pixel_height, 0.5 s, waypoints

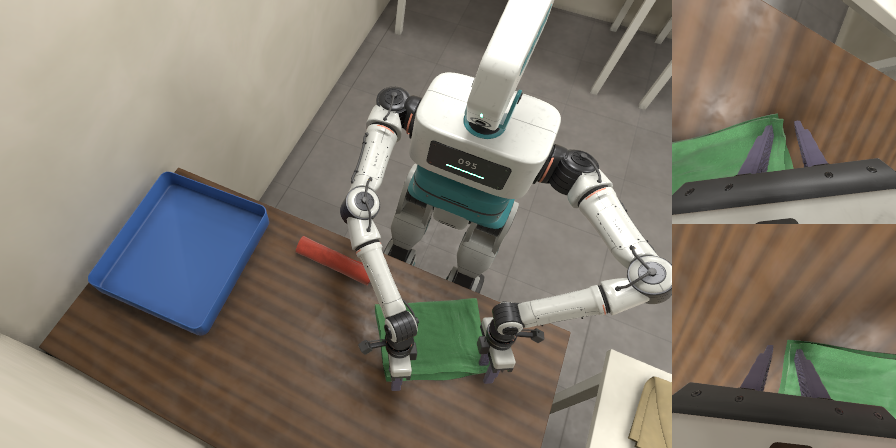R 129 1339 267, 1 97 -25, -4 25 97, 40. L 376 1340 285, 1 97 -25, 5 -25 -97, 40. Base. Camera 1371, -2 87 48, 100 2 0

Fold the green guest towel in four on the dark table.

R396387037474500498500 L487379036474500499500 B500500500
